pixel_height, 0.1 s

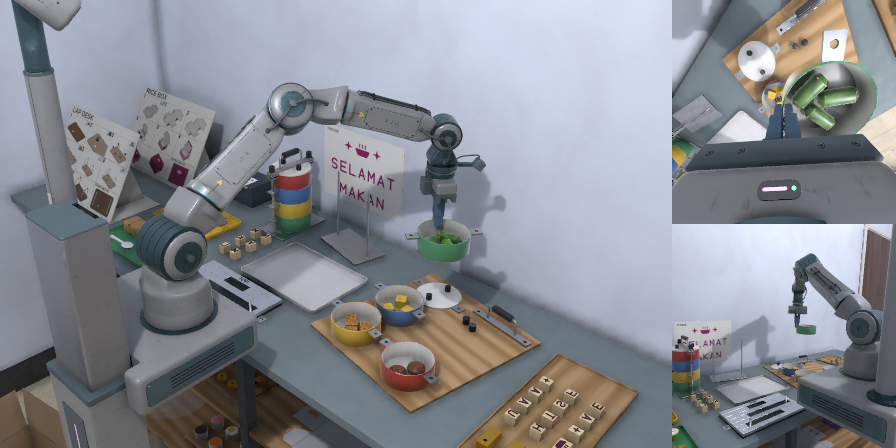R 247 801 1514, 0 100 0, 14 0 -99, 2. Base. Camera 1091, 0 47 88, 100 -1 0

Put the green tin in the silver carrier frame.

R428211298500481500498 B500500500
